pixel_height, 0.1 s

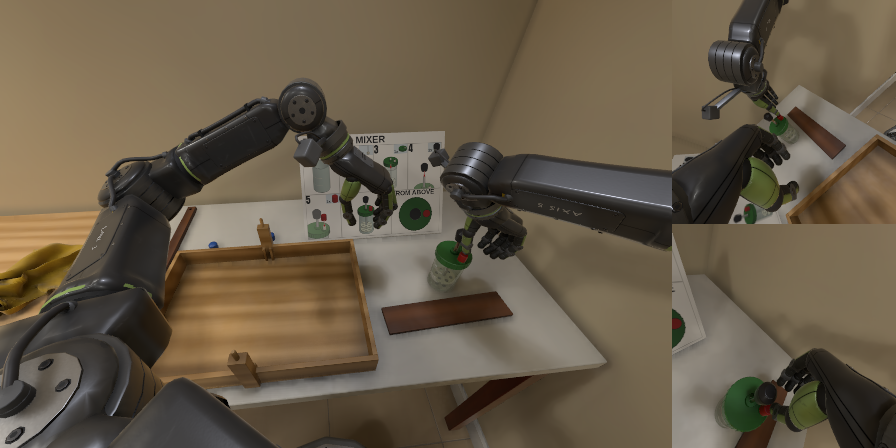R 291 367 351, 1 100 -1, 97 0 25, 24, tips 15 27 125, 21 66 126, 4 66 126, -13 66 122, -27 68 109. L 55 297 354, -1 100 -1, -100 -1 5, 32, tips 15 -23 124, 21 -70 125, 4 -70 125, -12 -71 122, -28 -73 109. Base. Head 28 41. Camera 524, 0 66 75, 100 0 0

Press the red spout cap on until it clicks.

R477246160500500500509t500492500i500509500m500508500r500509500l500509500 L364219226500500500501t500500500m500500500l500500500 B500500500 E499500
